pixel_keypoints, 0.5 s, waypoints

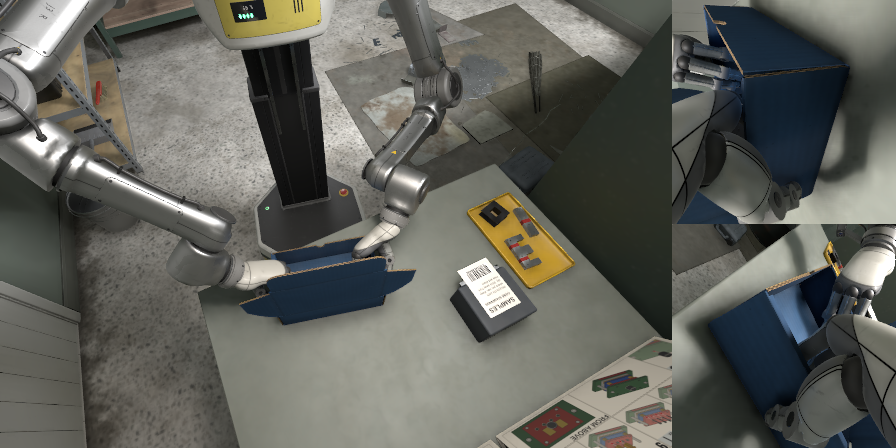R -125 171 764, 20 76 62, 90 -39 19, 4, tips 17 38 134, 31 60 135, 6 56 135, -11 53 130. L 96 139 765, 23 96 14, 97 -22 -5, 8, tips 17 -39 131, 28 -63 135, 7 -64 133, -11 -65 130. Base. Camera 766, -3 -51 -86

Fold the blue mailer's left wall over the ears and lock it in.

R428554501441611502449606501t496532486i492484493m500495497r500497499 L540522447547581519532583517t498508503i497499500m500501502r500502501 B500500500
